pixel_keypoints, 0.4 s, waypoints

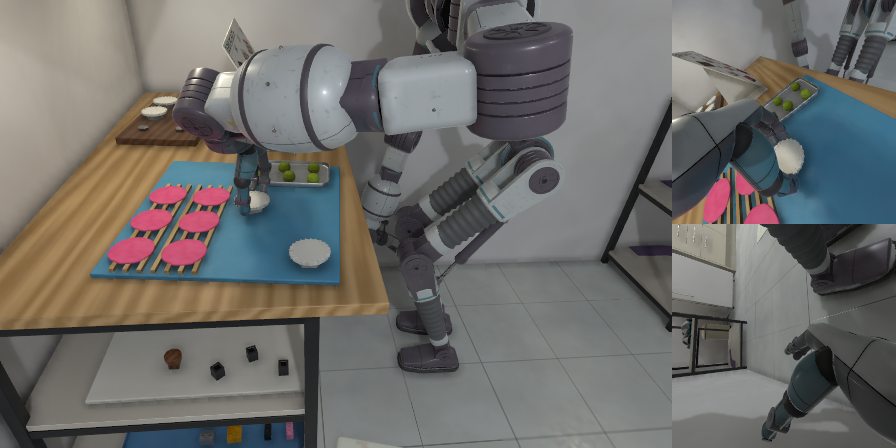R 366 69 1908, 83 -28 49, 42 89 -20, 119, tips 21 -14 152, 30 130 154, 6 130 155. L -171 -57 906, -4 84 54, -14 53 -84, 64, tips 22 -16 153, 34 -100 155, 9 -100 154. Base. Camera 1306, 3 -84 -54

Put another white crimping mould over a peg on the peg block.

R563536500577501500592544500t500500500i500500500m500500500 L407348487406447495416423482t501485499i499508499m500507499 B500500500
